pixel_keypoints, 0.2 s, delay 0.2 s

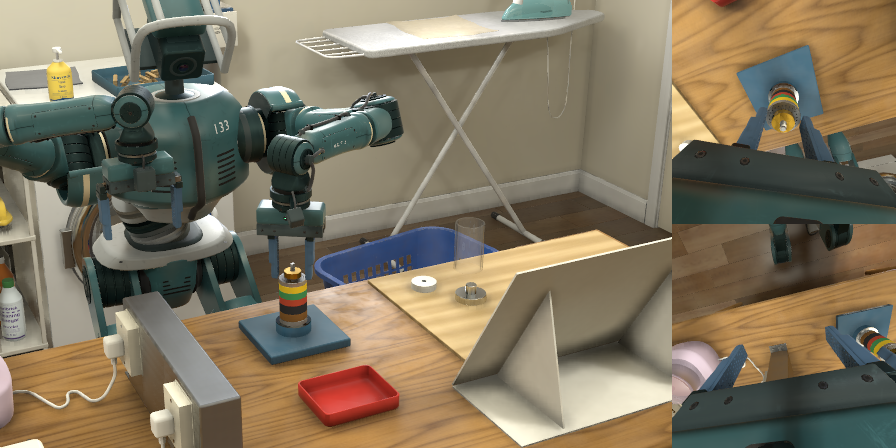R -328 3 1819, 0 92 38, 90 -17 41, 110. L -75 80 1833, 0 92 39, -99 -4 10, 47. Base. Camera 902, 0 -92 -38

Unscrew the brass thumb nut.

L454471500443567499468569501 B500500500
